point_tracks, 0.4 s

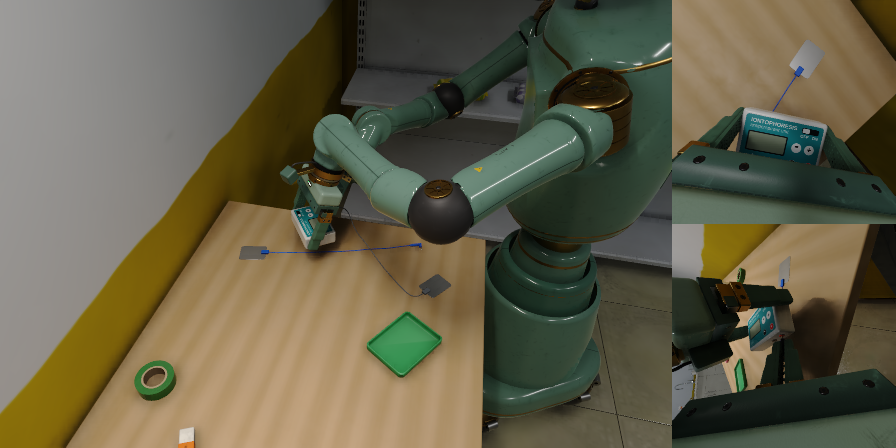R -11 -38 1053, -43 88 -19, -25 9 96, 4. L -64 7 1008, -32 79 52, -37 -61 70, 100. Camera 720, -1 -75 -66
0: (353.6, 158.4, 1.076)
1: (331.4, 204.9, 1.041)
2: (328.7, 206.3, 1.065)
10: (321.9, 177.7, 0.946)
11: (295.3, 209.4, 1.050)
12: (313.8, 244.8, 0.966)

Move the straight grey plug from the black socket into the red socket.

0: (351.1, 159.3, 1.074)
1: (328.1, 205.8, 1.041)
2: (325.9, 207.0, 1.060)
10: (322.5, 177.2, 0.946)
11: (297.5, 210.7, 1.046)
12: (313.5, 242.0, 0.971)
